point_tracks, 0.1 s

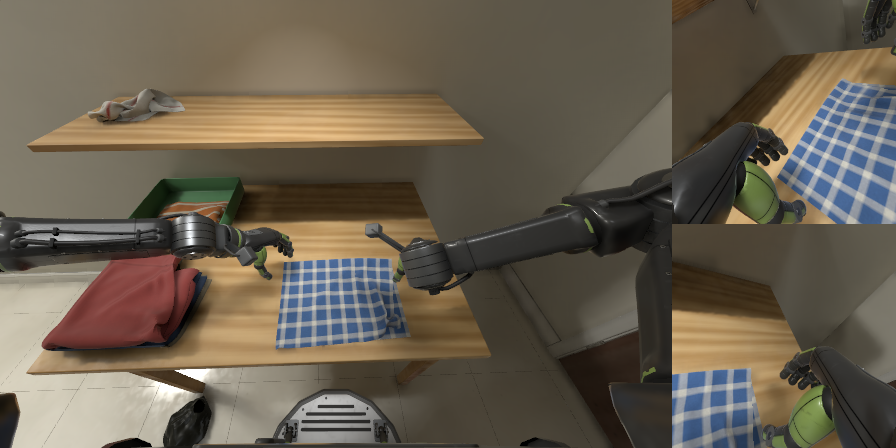R 170 108 560, -11 59 80, 62 -59 52, 60, tips 15 9 124, 21 84 125, 4 84 125, -13 85 122, -28 88 109. L -146 101 569, 17 73 66, -50 64 -58, 60, tips 15 -9 124, 21 -85 125, 4 -85 125, -13 -85 121, -28 -87 109. Base. Head 0 46. Camera 602, 0 -69 -72
0: (423.1, 240.8, 0.464)
1: (395.2, 277.6, 0.539)
2: (410.0, 255.5, 0.581)
3: (0.015, 0.009, 0.124)
4: (0.021, 0.084, 0.125)
5: (0.004, 0.084, 0.125)
6: (-0.013, 0.085, 0.122)
7: (-0.028, 0.088, 0.109)
10: (258.6, 229.1, 0.489)
11: (266.8, 274.9, 0.546)
12: (287.4, 251.3, 0.592)
13: (0.015, -0.009, 0.124)
14: (0.021, -0.085, 0.125)
15: (0.004, -0.085, 0.125)
16: (-0.013, -0.085, 0.121)
17: (-0.028, -0.087, 0.109)
base: (0.000, 0.000, 0.000)
head: (-0.001, 0.800)

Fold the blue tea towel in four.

0: (424.4, 242.1, 0.459)
1: (396.0, 278.9, 0.534)
2: (410.9, 256.4, 0.576)
3: (0.016, 0.009, 0.124)
4: (0.021, 0.084, 0.126)
5: (0.004, 0.085, 0.125)
10: (257.8, 230.2, 0.483)
11: (266.2, 276.2, 0.540)
12: (287.0, 252.3, 0.586)
13: (0.015, -0.010, 0.124)
15: (0.004, -0.084, 0.125)
base: (-0.001, 0.000, 0.000)
